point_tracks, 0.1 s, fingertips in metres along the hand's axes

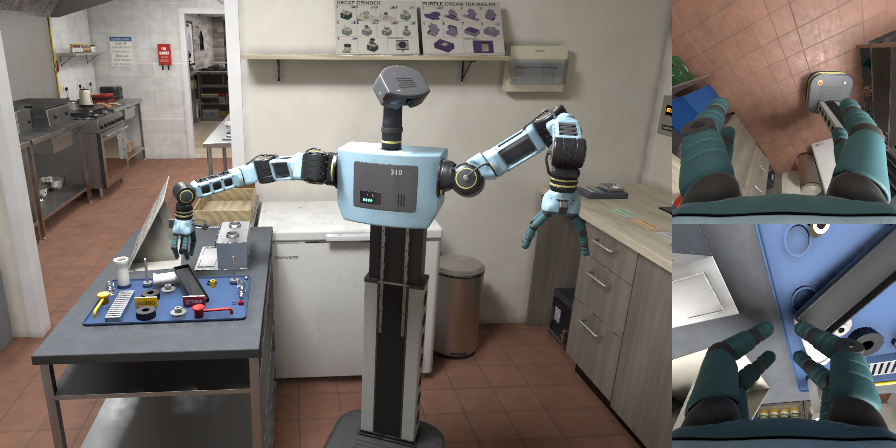R -536 104 1959, -9 94 33, -11 32 -94, 21, tips 19 -18 131, 19 19 131, -19 18 131, -19 -18 131. L 521 49 1318, -1 95 31, -94 -11 31, 112, tips 19 66 131, 19 -66 131, -19 -66 131, -19 66 131. Base. Camera 820, 1 -95 -31
0: (183.1, 220.4, 1.920)
1: (185.3, 250.3, 1.978)
2: (181.1, 254.6, 1.940)
3 thumb: (0.019, -0.018, 0.131)
4 index: (0.019, 0.019, 0.131)
5 middle: (-0.019, 0.018, 0.131)
6 ring: (-0.019, -0.018, 0.131)
10: (561.2, 194.7, 1.280)
11: (525.3, 240.2, 1.338)
12: (584.5, 246.9, 1.297)
13 thumb: (0.019, 0.066, 0.131)
14 index: (0.019, -0.066, 0.131)
15 middle: (-0.019, -0.066, 0.131)
16 ring: (-0.019, 0.066, 0.131)
base: (0.000, 0.000, 0.000)

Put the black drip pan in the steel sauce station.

0: (185.7, 228.3, 1.853)
1: (188.3, 258.2, 1.916)
2: (180.2, 262.2, 1.881)
3 thumb: (0.018, -0.019, 0.131)
4 index: (0.019, 0.018, 0.131)
10: (561.3, 194.8, 1.280)
11: (525.3, 240.2, 1.338)
12: (584.5, 247.0, 1.297)
